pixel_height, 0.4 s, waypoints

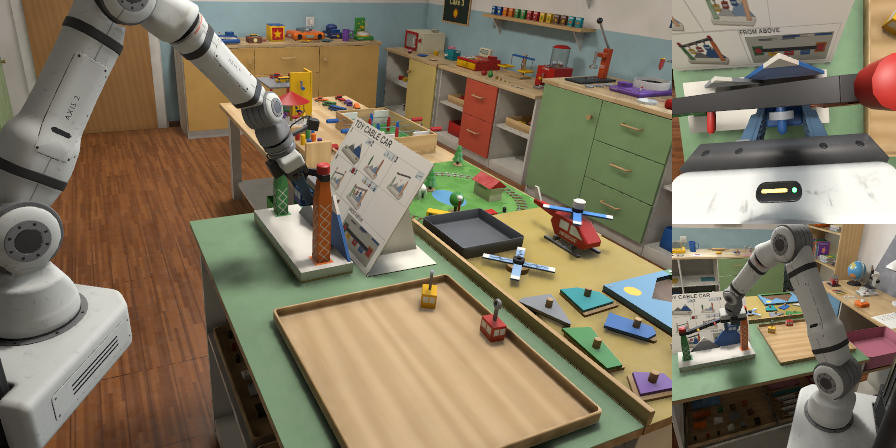R -56 491 1174, 39 90 18, 41 0 -91, 43. Base. Camera 668, 2 43 90, 100 -4 0

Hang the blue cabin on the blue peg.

R303193177500500500515 B500500500
